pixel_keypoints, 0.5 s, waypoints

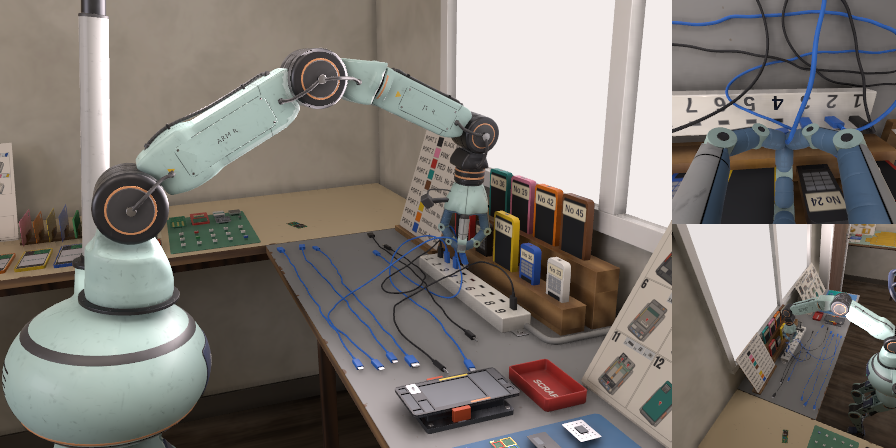R 264 55 1287, -3 94 34, 23 -33 92, 0, tips 0 -6 133, 6 6 134, -8 5 131. Base. Camera 515, -4 -96 -29

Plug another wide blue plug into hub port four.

R627464501620546503622543499t500504497i495494495m501499499 B500500500
